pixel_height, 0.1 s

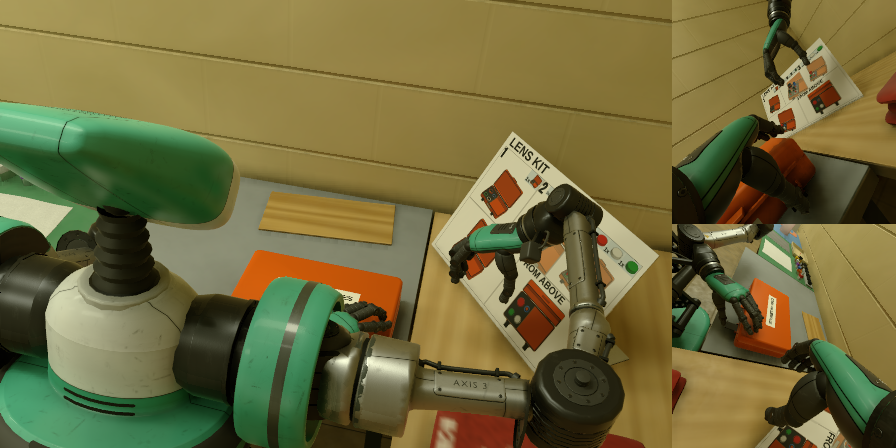R 280 759 846, 0 100 -1, -82 1 58, 70, tips 14 4 124, 21 89 125, 4 89 125, -13 90 121, -28 91 109. L 96 886 816, 50 75 43, -56 66 -49, 96, tips 16 13 123, 21 -103 125, 4 -107 126, -13 -107 122, -28 -105 102. Base. Camera 950, 3 60 80, 100 -5 0

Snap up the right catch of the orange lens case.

R479284191500500500501t500500500i500500500m500500500r500500500l501500500 L366336079500500500500t499499501i500497499r500500499l500501501 B500500500
